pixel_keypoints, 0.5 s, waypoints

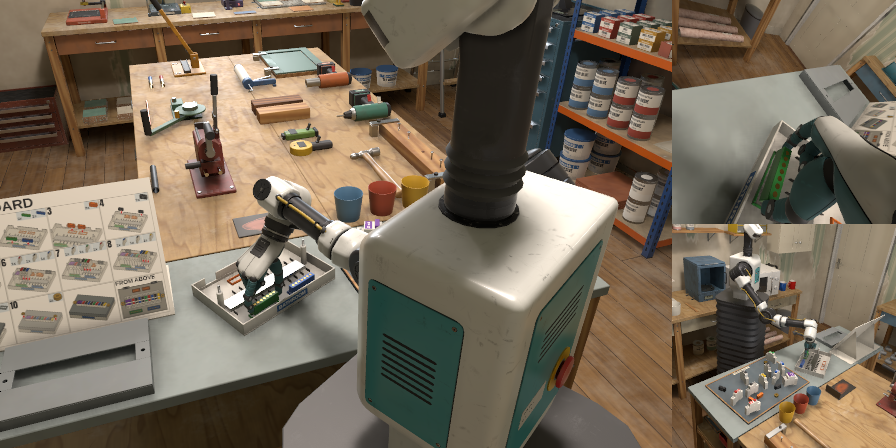R -155 161 1200, 1 85 53, -69 39 -61, 43, tips 14 6 124, 16 84 125, 6 45 63, -10 43 56, -22 42 51. Base. Camera 812, -1 -85 -53

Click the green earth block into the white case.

R423542500436602496419617504t503533495i501468494m500500500r500500500l501499500 B500500500
